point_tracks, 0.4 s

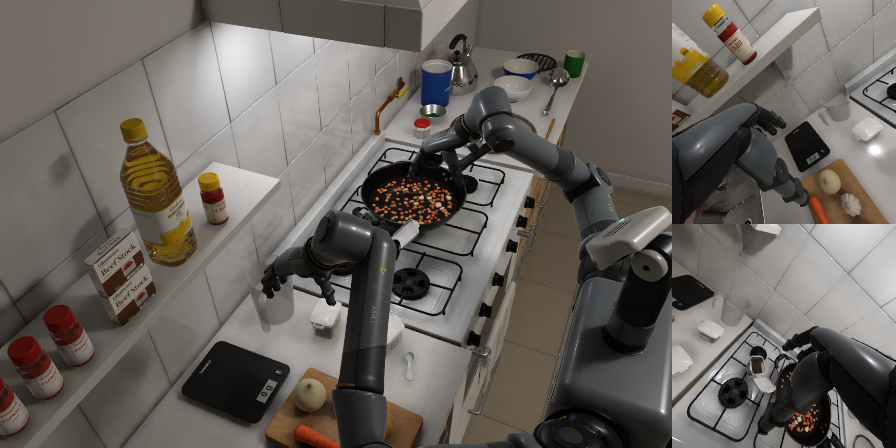R 233 -109 1332, 6 76 65, -89 -26 38, 71, tips 17 -13 122, 29 105 124, 6 44 75, -13 40 67. L -60 125 1080, 8 75 66, 88 26 -40, 96, tips 17 10 123, 29 -102 124, 6 -103 125, -18 -103 121. Camera 1171, -6 -76 -65
0: (437.8, 131.9, 1.254)
1: (453.6, 180.7, 1.314)
2: (416.5, 172.0, 1.349)
3: (0.017, -0.013, 0.122)
4: (0.029, 0.105, 0.124)
5: (0.006, 0.044, 0.075)
6: (-0.013, 0.040, 0.067)
10: (295.4, 243.3, 1.000)
11: (330.1, 298.5, 1.057)
12: (277.6, 279.9, 1.102)
13: (0.017, 0.010, 0.123)
14: (0.029, -0.102, 0.124)
15: (0.006, -0.103, 0.125)
16: (-0.018, -0.103, 0.121)

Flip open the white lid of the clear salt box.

0: (437.6, 132.0, 1.254)
1: (453.5, 180.7, 1.314)
2: (416.3, 172.0, 1.349)
4: (0.029, 0.105, 0.123)
6: (-0.013, 0.040, 0.066)
10: (311.9, 264.9, 1.056)
11: (346.3, 309.5, 1.121)
12: (302.6, 291.4, 1.168)
13: (0.017, 0.005, 0.123)
14: (0.029, -0.098, 0.125)
15: (0.006, -0.099, 0.125)
16: (-0.018, -0.099, 0.121)
